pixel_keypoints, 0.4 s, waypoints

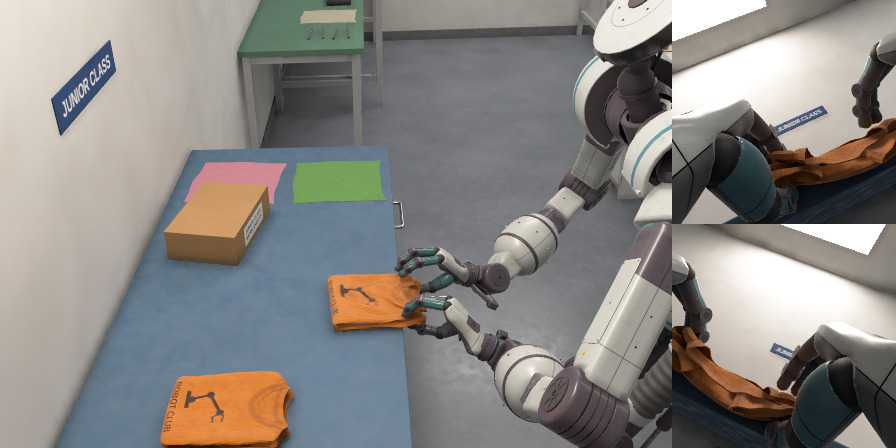R 179 142 1876, -93 35 -8, -25 -81 -54, 42, tips 22 26 153, 30 87 154, 6 90 154. L 179 222 1742, -92 8 38, 25 87 43, 18, tips 23 -40 150, 30 -76 152, 6 -81 152. Base. Camera 1892, -4 -86 -51

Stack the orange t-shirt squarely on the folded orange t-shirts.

R614554498573589496570566500t500507500i500497500m500496501 L628632497579646498575622496t499505502i500495502m500498502 B500500500
